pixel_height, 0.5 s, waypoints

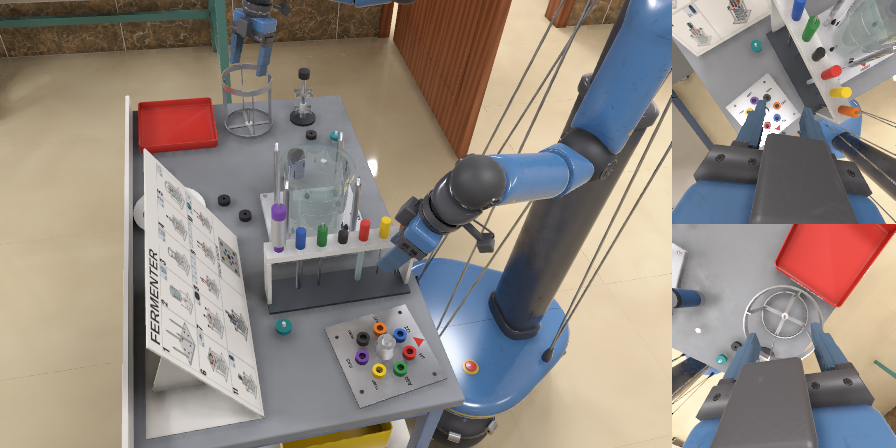R -160 782 1287, -16 97 -21, -81 -1 58, 74. L 148 735 653, -38 91 19, 44 0 90, 50. Base. Camera 959, 5 72 70, 100 -7 0

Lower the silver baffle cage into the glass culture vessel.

R245087117499501499500 L393252224 B500500500
